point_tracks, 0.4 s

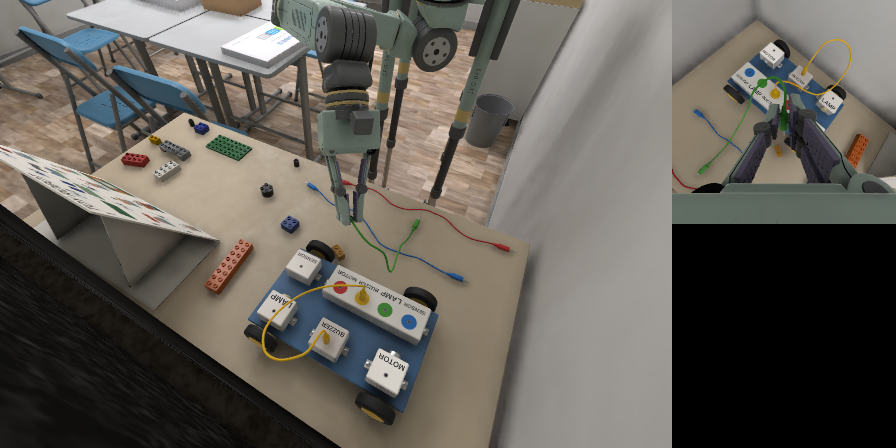R 23 -20 485, 4 97 23, -98 9 -19, 11. Camera 1357, 0 -61 -79
0: (346.9, 130.6, 0.458)
1: (359.0, 209.6, 0.488)
2: (339.8, 211.1, 0.482)

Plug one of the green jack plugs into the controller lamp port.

0: (378.0, 187.2, 0.458)
1: (385.8, 267.0, 0.469)
2: (366.9, 267.1, 0.468)
